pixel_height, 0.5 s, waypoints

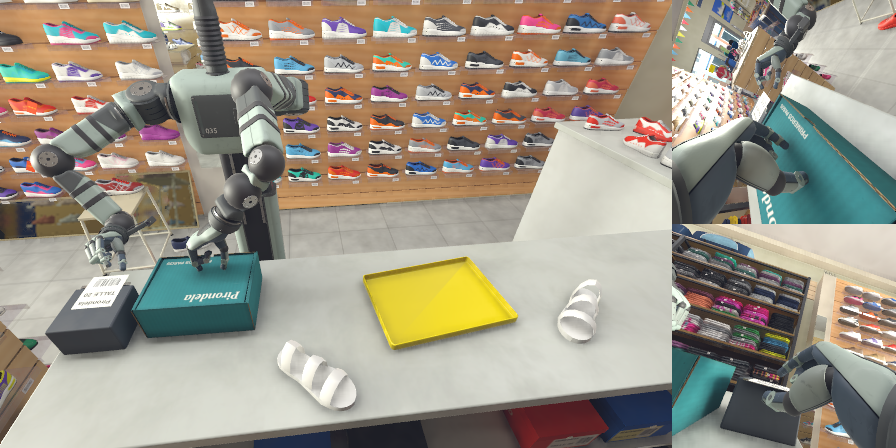R -508 503 531, 59 35 -73, -20 -81 -55, 14, tips 13 20 105, 13 58 105, 5 36 62, -8 34 56. L -278 488 510, 1 99 -15, 100 0 9, 23, tips 13 -15 105, 13 -65 105, 6 -36 62, -8 -34 55. Base. Camera 586, 0 59 81, 100 1 0

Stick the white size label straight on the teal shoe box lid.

R109274078500500500499t500501500i500500500m499500500r500500500 L222267123508491511501t500501500i500501500m500500500r500500500
